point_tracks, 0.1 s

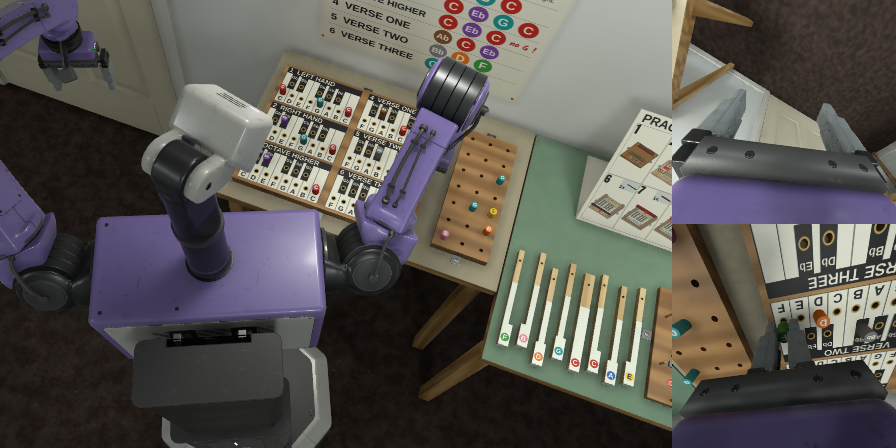R 201 -117 1421, -8 40 91, -94 -34 6, 15. L -508 -288 1219, -8 40 91, -99 4 -11, 94. Base. Camera 1290, 8 -40 -91
0: (431.6, 146.8, 1.312)
1: (427.1, 175.7, 1.420)
2: (412.9, 170.8, 1.423)
10: (64.5, 40.3, 1.110)
11: (54.5, 81.0, 1.213)
12: (112.9, 80.1, 1.225)
base: (0.000, 0.000, 0.000)

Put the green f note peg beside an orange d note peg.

0: (430.8, 148.6, 1.317)
1: (425.0, 176.7, 1.426)
2: (413.6, 172.8, 1.428)
10: (64.4, 40.3, 1.110)
11: (54.4, 81.0, 1.213)
12: (112.8, 80.1, 1.225)
